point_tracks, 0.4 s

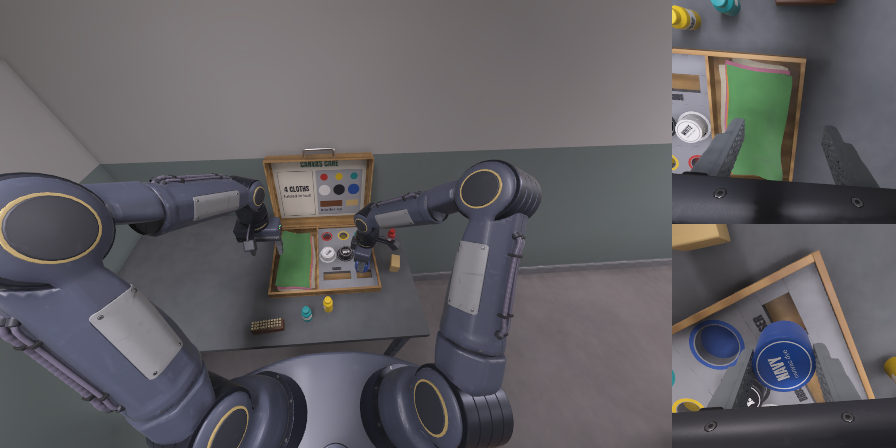R 93 132 790, 0 66 75, -30 71 -64, 51. L -203 78 660, -1 65 76, -100 3 -4, 69. Base. Head -3 49. Camera 781, 0 -66 -75
0: (364.9, 239.8, 0.700)
1: (363.7, 252.6, 0.812)
2: (359.2, 269.0, 0.767)
10: (255.5, 222.8, 0.569)
11: (250.9, 250.0, 0.658)
12: (281.4, 248.8, 0.661)
base: (0.000, 0.000, 0.000)
head: (-0.049, 0.851)

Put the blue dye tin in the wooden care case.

0: (366.5, 226.3, 0.743)
1: (364.5, 240.3, 0.855)
2: (361.5, 254.3, 0.813)
10: (255.4, 222.8, 0.569)
11: (250.9, 250.0, 0.658)
12: (281.3, 248.9, 0.661)
head: (-0.047, 0.851)
